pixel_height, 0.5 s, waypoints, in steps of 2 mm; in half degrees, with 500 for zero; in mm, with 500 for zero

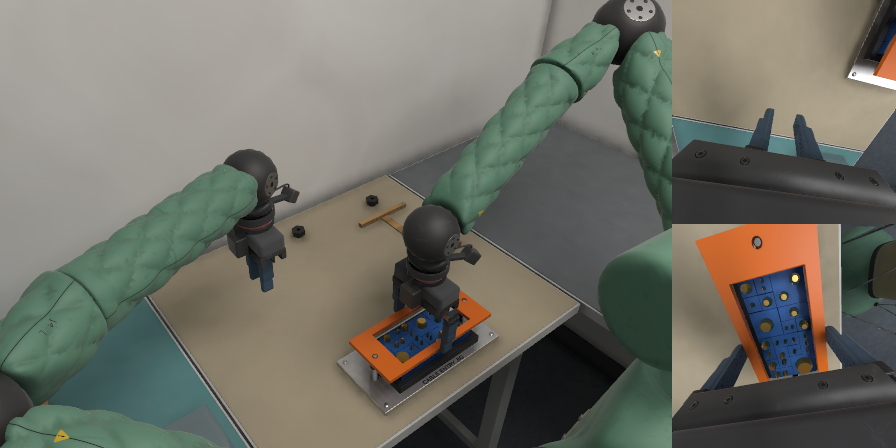R 142 778 714, 1 100 1, 60 0 -80, 108. L -140 700 754, 0 100 0, 60 0 -80, 29. Camera 1653, -1 61 79, 100 1 0

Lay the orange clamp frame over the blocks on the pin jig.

R420330429500500500490 L260277477
